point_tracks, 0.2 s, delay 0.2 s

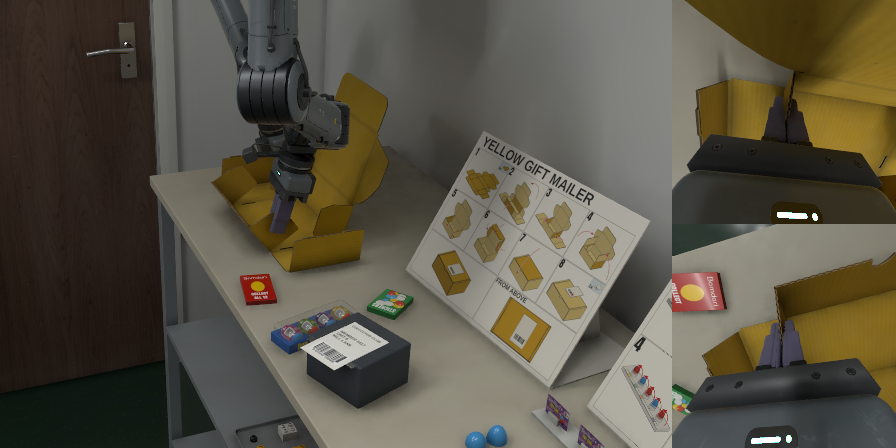R -114 2 1822, -28 88 39, -35 -47 81, 6. L -105 -97 2065, 19 83 52, 41 41 -82, 6. Base. Camera 863, 4 -90 -44
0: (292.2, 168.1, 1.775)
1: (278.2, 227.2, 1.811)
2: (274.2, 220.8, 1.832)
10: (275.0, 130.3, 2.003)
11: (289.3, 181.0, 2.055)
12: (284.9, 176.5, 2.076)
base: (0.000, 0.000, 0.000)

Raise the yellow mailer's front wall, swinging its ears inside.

0: (309.2, 175.8, 1.811)
1: (293.1, 234.1, 1.839)
2: (289.3, 229.8, 1.856)
10: (271.1, 133.3, 2.002)
11: (287.4, 182.4, 2.058)
12: (284.0, 179.0, 2.074)
